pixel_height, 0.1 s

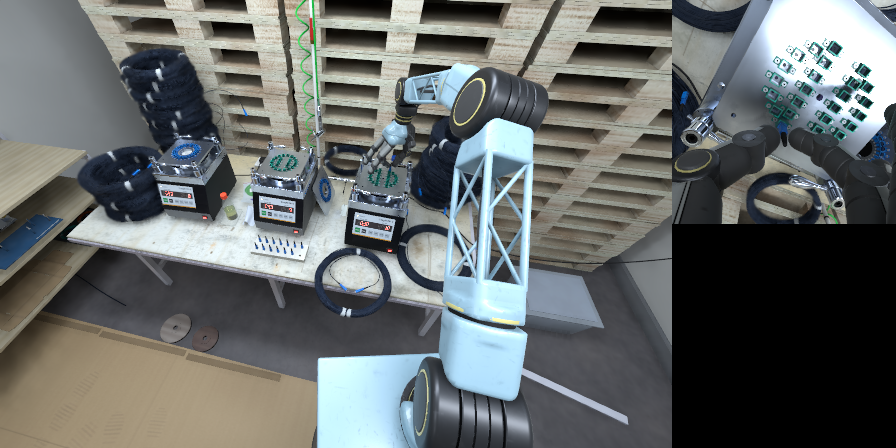R 223 666 889, -7 100 -2, -96 -7 -26, 7, tips 0 -16 174, 30 99 175, 0 14 177, -30 99 175. Base. Head -2 50. Camera 988, 0 76 65, 100 0 0

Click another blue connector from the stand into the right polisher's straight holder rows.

R391159333500500500504t500498501i500515491m500502501r500515491 B500500500
